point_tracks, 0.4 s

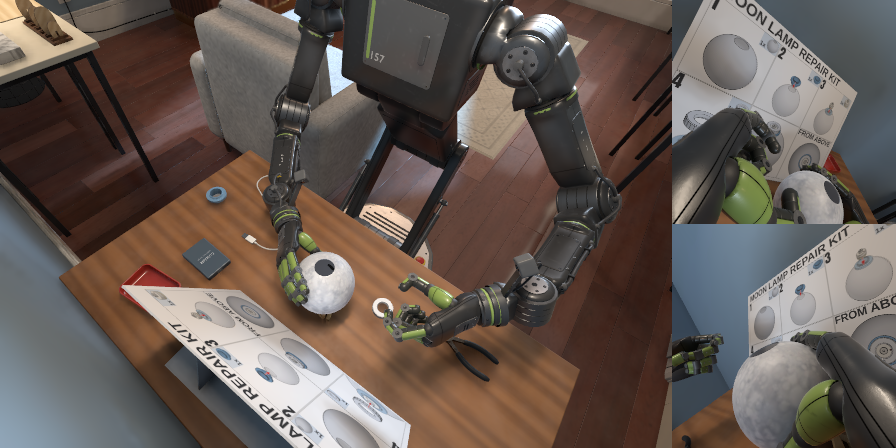R -21 99 688, 76 63 -12, -44 38 -81, 96, tips -3 -6 121, 23 123 115, 4 123 122, -14 119 117, -29 109 99. L 89 122 575, -84 -30 44, 52 -67 53, 25, tips 16 -19 106, 16 -74 108, 6 -44 74, -10 -40 66, -22 -39 60. Base. Camera 699, 5 -59 -80
0: (279.0, 234.3, 0.702)
1: (337.2, 259.5, 0.735)
2: (309.5, 288.8, 0.641)
3: (-0.003, -0.006, 0.121)
4: (0.023, 0.123, 0.115)
5: (0.004, 0.123, 0.122)
6: (-0.014, 0.119, 0.117)
7: (-0.029, 0.109, 0.099)
10: (462.1, 328.6, 0.522)
11: (394.7, 286.5, 0.587)
12: (382.8, 307.7, 0.563)
13: (0.016, -0.019, 0.106)
14: (0.016, -0.074, 0.108)
15: (0.006, -0.044, 0.074)
16: (-0.010, -0.040, 0.066)
17: (-0.022, -0.039, 0.060)
base: (0.000, 0.000, 0.000)

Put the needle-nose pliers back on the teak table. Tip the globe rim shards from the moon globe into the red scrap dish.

0: (279.2, 233.1, 0.699)
1: (337.6, 258.5, 0.732)
2: (309.8, 288.0, 0.637)
3: (-0.005, 0.013, 0.124)
4: (0.022, 0.119, 0.117)
5: (0.003, 0.116, 0.125)
6: (-0.013, 0.113, 0.120)
10: (461.8, 328.4, 0.522)
11: (394.3, 286.3, 0.587)
12: (382.5, 307.7, 0.563)
14: (0.016, -0.075, 0.108)
16: (-0.010, -0.040, 0.065)
17: (-0.021, -0.039, 0.060)
